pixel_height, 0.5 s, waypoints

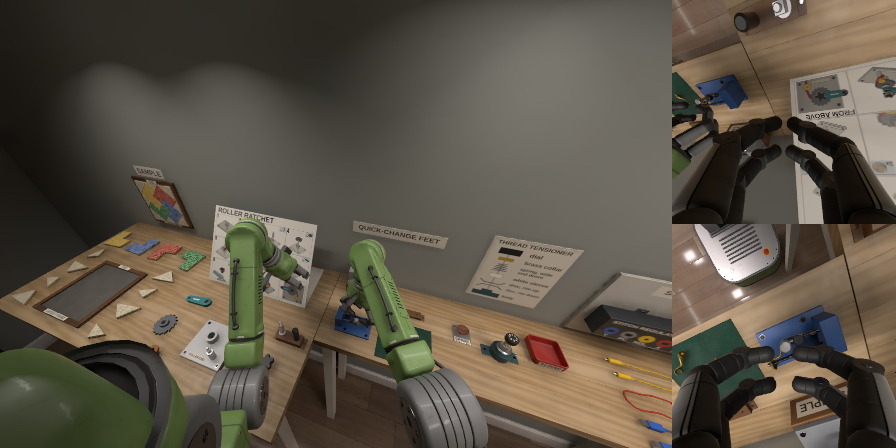R 77 641 400, 0 100 -1, -76 0 66, 17, tips 18 -17 131, 18 17 131, -18 16 131, -18 -16 131. L -118 550 467, 33 90 29, -81 11 58, 4, tips 18 10 147, 18 -10 146, -18 -10 146, -18 10 146. Base. Camera 713, 0 59 81, 100 0 0

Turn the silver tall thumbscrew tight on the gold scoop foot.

R358316057500486500500t500500500i500500500m500500500r500500500 L297278162500500500499t500499500i500500500m500501500r500500500 B500500500
